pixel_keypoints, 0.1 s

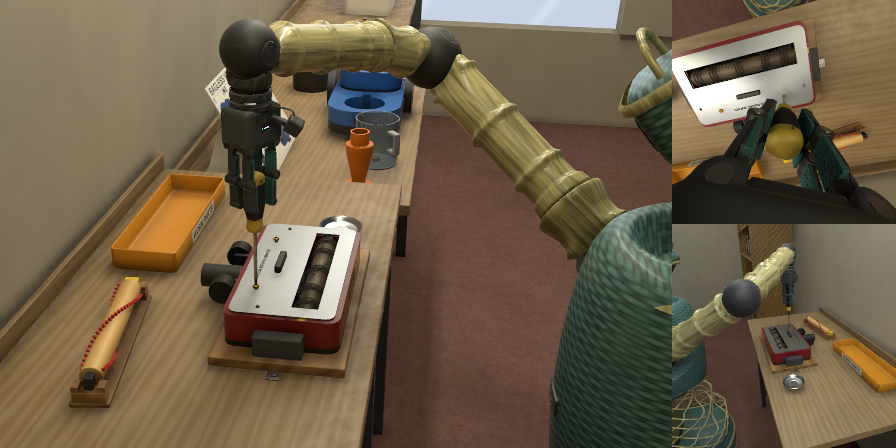R -130 -46 1303, -2 90 44, -61 34 -72, 31. Camera 744, 2 -90 -44

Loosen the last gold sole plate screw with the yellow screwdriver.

R413350502420450502413466502
